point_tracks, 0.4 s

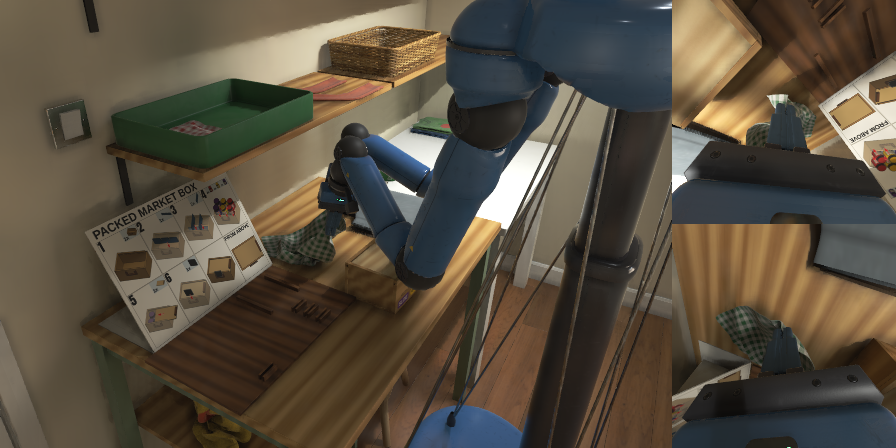R -2 -50 1526, -23 81 55, 97 25 5, 2. L -14 12 1337, -21 78 59, -97 -12 -19, 2. Base. Camera 815, 0 -88 -48
0: (344.6, 169.7, 1.460)
1: (330.8, 204.6, 1.525)
2: (338.1, 206.5, 1.526)
10: (339.9, 188.7, 1.267)
11: (325.3, 227.2, 1.335)
12: (333.7, 228.3, 1.339)
base: (0.000, 0.000, 0.000)

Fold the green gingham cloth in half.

0: (355.2, 160.8, 1.432)
1: (337.9, 194.3, 1.502)
2: (344.5, 196.9, 1.502)
10: (340.3, 182.0, 1.245)
11: (321.9, 218.8, 1.317)
12: (329.8, 221.2, 1.319)
